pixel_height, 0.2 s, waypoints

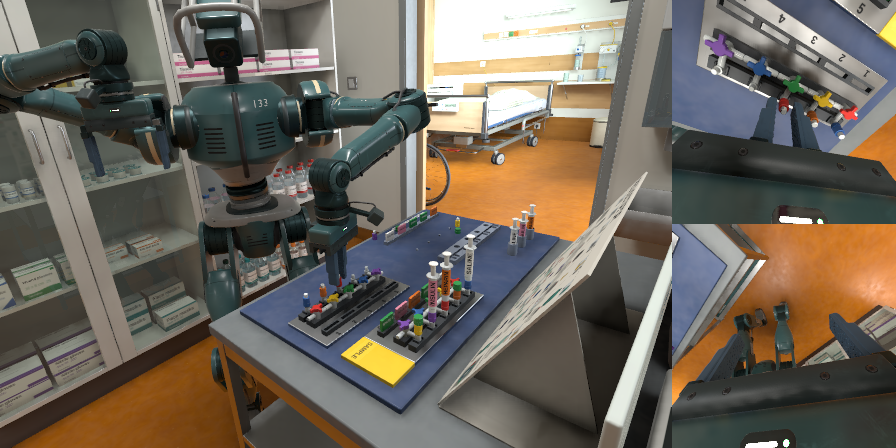R -405 153 755, 0 100 0, -97 0 -23, 110. L -24 394 705, 0 100 0, -50 0 -87, 20. Base. Camera 465, -3 37 93, 100 7 0

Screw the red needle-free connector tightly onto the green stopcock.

R132165312 L337275071500446500500 B500500500
